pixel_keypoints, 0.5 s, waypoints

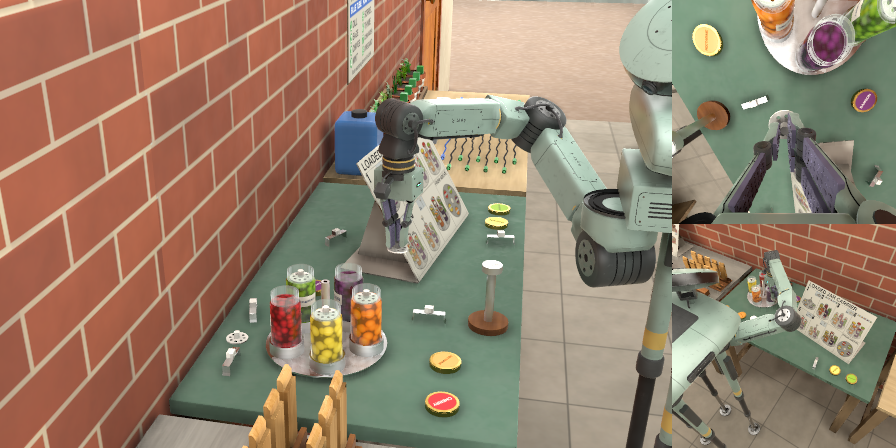R 125 26 1618, 3 91 42, -86 -19 47, 9. Base. Camera 848, -1 -92 -40

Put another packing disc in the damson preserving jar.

R517434463522522465513518463 B500500500
